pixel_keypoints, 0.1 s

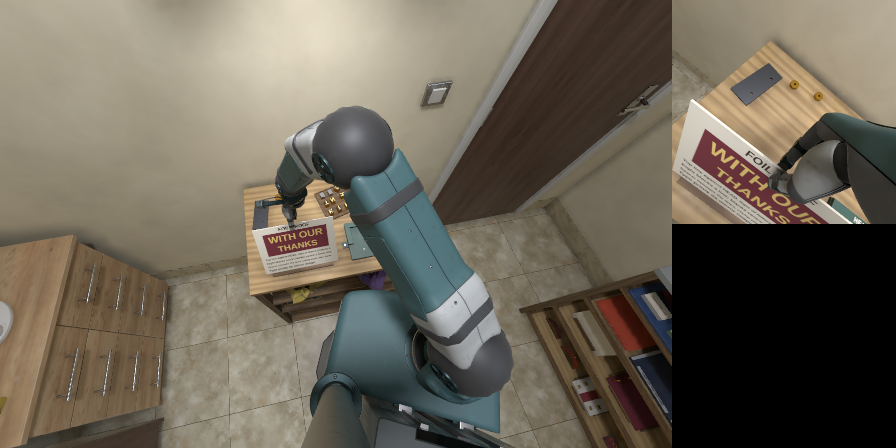R -141 8 870, 1 84 55, -17 -54 83, 0, tips 16 43 124, 16 57 124, 6 44 70. Base. Head 14 63. Camera 950, 0 -45 -89

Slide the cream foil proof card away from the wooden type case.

R452456495457510491456503500t501505498i501496499m500500497 B500500500 E499500
